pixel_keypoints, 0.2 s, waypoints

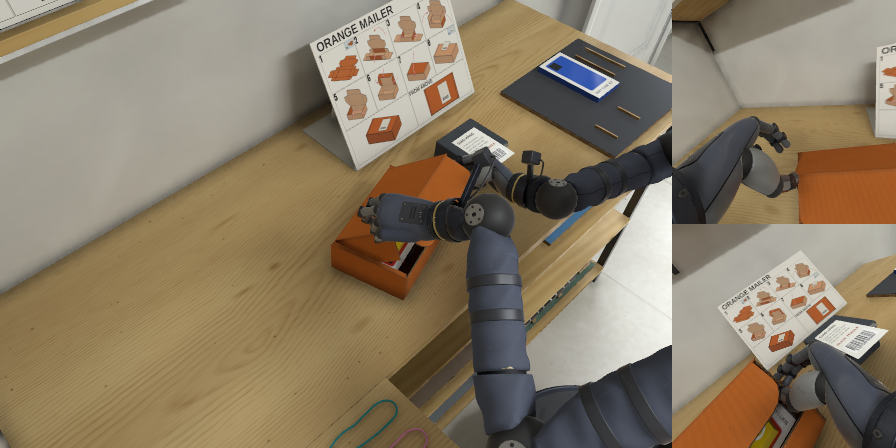R 222 -95 1250, -92 20 33, 6 -76 64, 3, tips 15 38 124, 24 56 126, 6 55 124, -10 42 58, -22 41 53. L 90 -4 1053, -14 24 96, 96 29 6, 38, tips 15 -20 125, 23 -73 125, 7 -73 125, -10 -40 66, -22 -40 60. Base. Camera 1855, 0 -65 -76

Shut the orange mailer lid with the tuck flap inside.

R668408500609433502608424499t499505499i499495498m500500500r500500500l501501500 L564432511564484504535467509t500500500i500500500m500499500r500500500l500500500 B500500500
